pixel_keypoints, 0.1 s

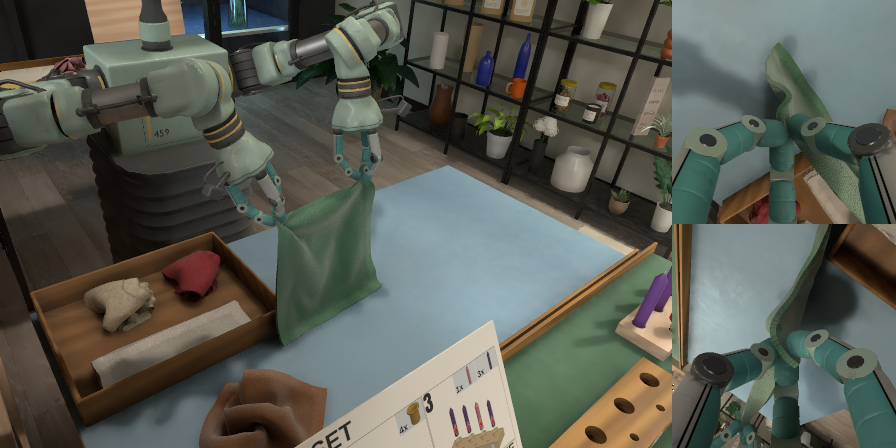R -100 -19 862, 42 74 52, -56 -24 79, 2, tips 0 -8 148, 12 3 149, -4 5 148. L 51 -97 997, 11 91 40, 61 25 -75, 1, tips 0 12 145, 4 -4 142, -6 -6 144. Base. Camera 712, 6 -84 -54

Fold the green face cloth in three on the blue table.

R392375495434469486427458504t500520488i472488482m523485482 L514316495524410494518408490t500486493i491507493m514510490 B500500500
